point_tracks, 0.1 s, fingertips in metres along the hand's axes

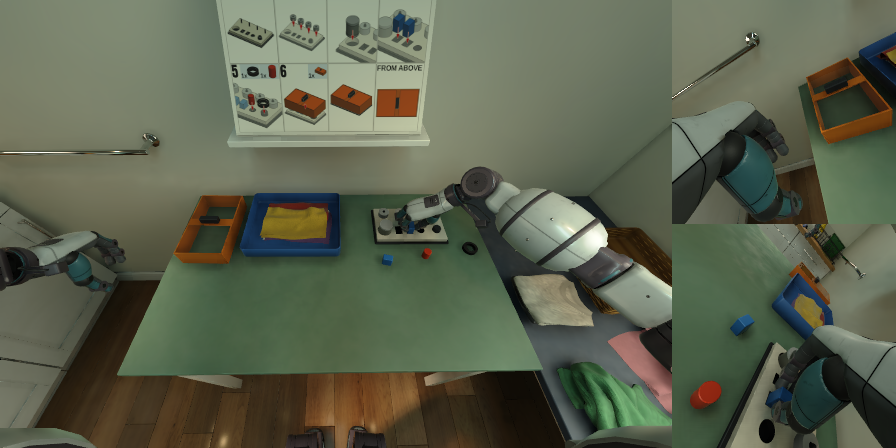R 253 7 808, -4 43 90, -100 -4 -2, 16, tips 21 38 153, 29 74 155, 6 75 154. L -549 115 585, 1 62 78, 26 75 -60, 56, tips 22 -19 154, 30 -96 155, 6 -96 155. Base. Head 0 52. Camera 693, 0 -61 -79
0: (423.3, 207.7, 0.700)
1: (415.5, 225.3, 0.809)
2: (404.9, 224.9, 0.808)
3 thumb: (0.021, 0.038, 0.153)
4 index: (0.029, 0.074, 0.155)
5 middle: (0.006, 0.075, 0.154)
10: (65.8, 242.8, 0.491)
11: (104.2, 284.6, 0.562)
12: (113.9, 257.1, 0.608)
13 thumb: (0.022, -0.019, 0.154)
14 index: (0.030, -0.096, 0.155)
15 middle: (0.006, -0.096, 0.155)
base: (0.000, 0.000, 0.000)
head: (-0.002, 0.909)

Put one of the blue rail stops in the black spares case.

0: (422.9, 208.6, 0.703)
1: (413.1, 225.9, 0.812)
2: (406.8, 225.7, 0.811)
3 thumb: (0.022, 0.046, 0.151)
4 index: (0.030, 0.069, 0.152)
5 middle: (0.006, 0.073, 0.154)
15 middle: (0.006, -0.095, 0.154)
